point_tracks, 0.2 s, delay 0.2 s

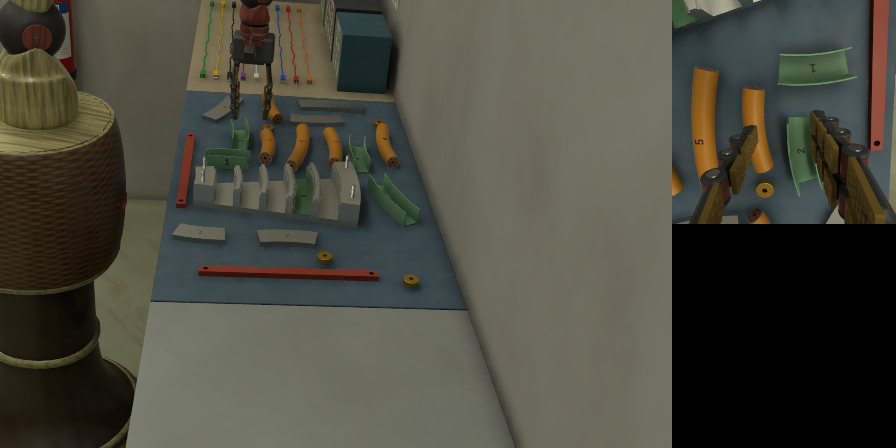R -197 -266 1982, -10 85 51, -100 -8 -6, 53. Base. Camera 935, 10 -85 -51
0: (252.1, 58.6, 1.921)
1: (265.5, 109.4, 1.985)
2: (233.8, 106.8, 1.980)
base: (0.000, 0.000, 0.000)

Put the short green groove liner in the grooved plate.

0: (238.3, 72.1, 1.963)
1: (251.5, 121.6, 2.025)
2: (220.7, 118.1, 2.025)
